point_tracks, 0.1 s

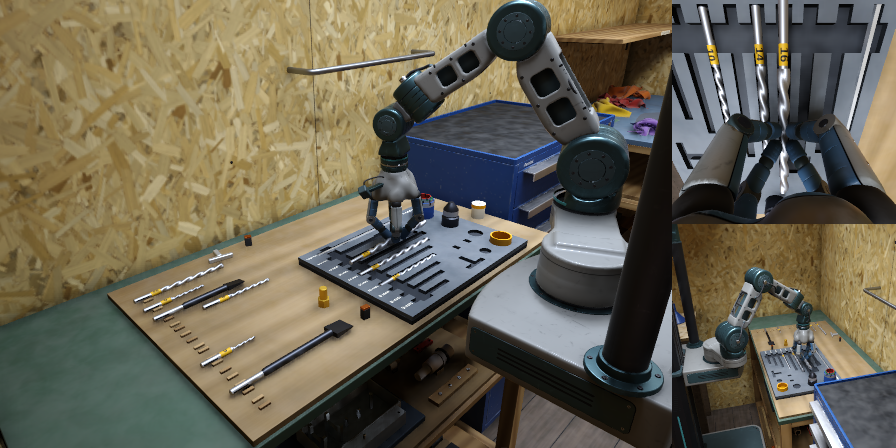R 136 21 1141, 6 90 44, 3 -44 90, 14, tips 0 -17 155, 16 0 155, 0 16 155, -16 0 155. Base. Camera 567, -3 -91 -42
0: (393.5, 183.8, 1.088)
1: (394.6, 235.7, 1.126)
2: (393.5, 228.9, 1.156)
3: (0.000, -0.017, 0.155)
4: (0.016, 0.000, 0.155)
5: (0.000, 0.016, 0.155)
6: (-0.016, 0.000, 0.155)
base: (0.000, 0.000, 0.000)

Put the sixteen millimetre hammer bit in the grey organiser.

0: (393.6, 184.2, 1.088)
1: (394.2, 234.6, 1.132)
2: (393.6, 230.6, 1.150)
3: (0.000, -0.001, 0.146)
4: (-0.009, 0.000, 0.140)
5: (0.000, -0.010, 0.139)
6: (0.009, 0.000, 0.139)
